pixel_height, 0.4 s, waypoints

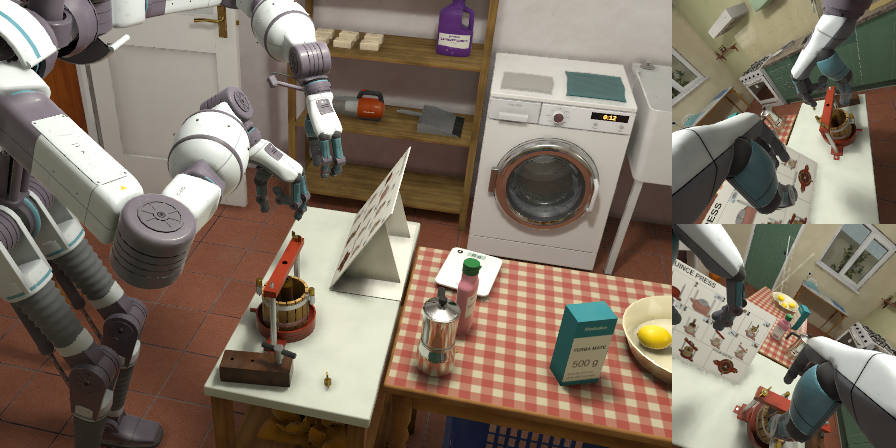R -102 797 1310, -2 100 1, 94 2 -33, 37, tips 21 19 154, 21 97 155, 9 54 93. L -15 776 1483, 0 100 0, -46 0 89, 40, tips 21 -28 154, 30 -88 155, 6 -88 155. Base. Camera 1061, 1 54 84, 100 -2 0

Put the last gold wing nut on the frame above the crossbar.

R297244239500438499501t500500500i500500500m500499499 L321164285500500500499t500500500 B500500500
